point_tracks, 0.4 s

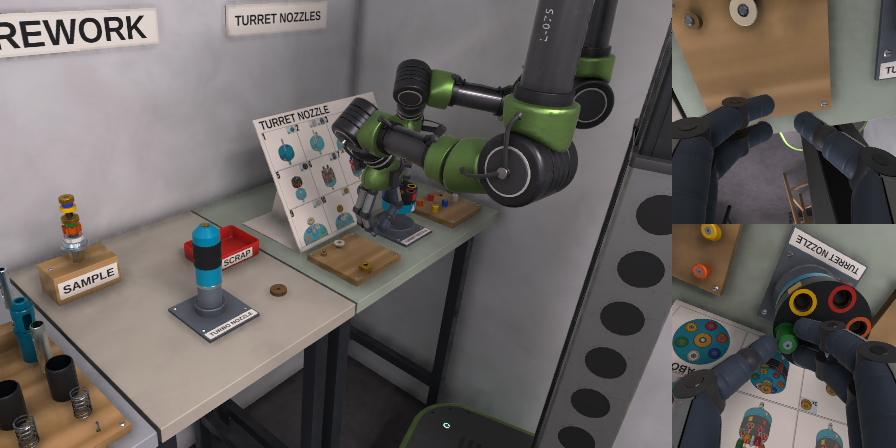R 158 -122 1265, -6 89 46, -20 44 -88, 11, tips 0 -13 146, 12 16 147, -12 13 147. L 86 2 1113, -6 89 46, 83 -21 51, 15, tips 0 16 145, 12 -16 146, -12 -16 147. Base. Camera 602, 6 -89 -46
0: (407.7, 122.1, 1.210)
1: (402.1, 169.1, 1.279)
2: (401.0, 173.8, 1.252)
3: (0.000, -0.013, 0.146)
4: (0.012, 0.016, 0.147)
5: (-0.012, 0.013, 0.147)
10: (382.1, 170.5, 1.058)
11: (383.1, 222.4, 1.122)
12: (369.8, 226.0, 1.104)
13: (0.000, 0.016, 0.145)
14: (0.012, -0.016, 0.146)
15: (-0.012, -0.016, 0.147)
base: (0.000, 0.000, 0.000)

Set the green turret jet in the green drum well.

0: (407.7, 122.2, 1.211)
1: (402.0, 170.0, 1.274)
2: (401.2, 173.0, 1.257)
3: (0.000, -0.007, 0.143)
4: (0.012, 0.012, 0.145)
5: (-0.012, 0.009, 0.145)
10: (382.0, 170.4, 1.058)
11: (383.1, 222.4, 1.122)
12: (369.7, 226.0, 1.104)
13: (0.000, 0.017, 0.145)
14: (0.012, -0.016, 0.147)
15: (-0.012, -0.015, 0.147)
